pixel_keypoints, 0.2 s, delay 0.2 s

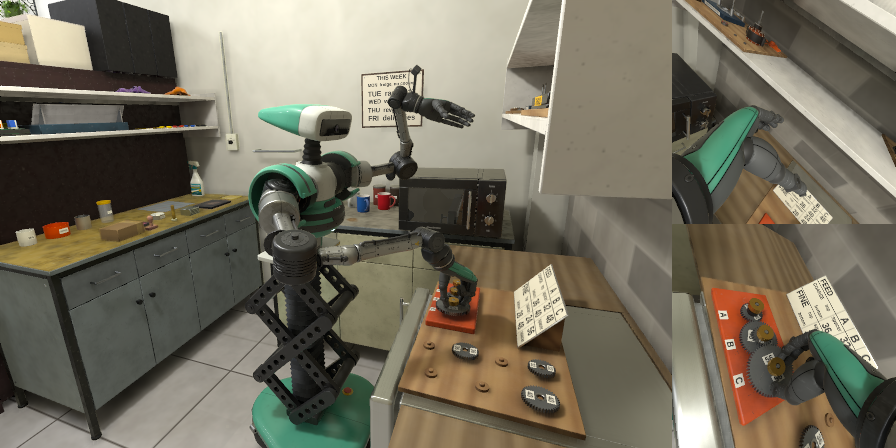R 320 209 985, 2 96 27, 94 -11 33, 33, tips 15 23 125, 24 72 125, 6 71 125, -10 40 66, -21 39 60. L 398 -349 1182, 46 60 -65, -86 13 -49, 96, tips 15 12 123, 21 -106 124, 4 -106 125, -13 -107 122, -28 -104 102. Base. Camera 1409, -3 -96 -28

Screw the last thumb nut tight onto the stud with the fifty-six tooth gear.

R617550511612615502617606520t500506500i500500500m500495500r500500500l499500500 L597317500
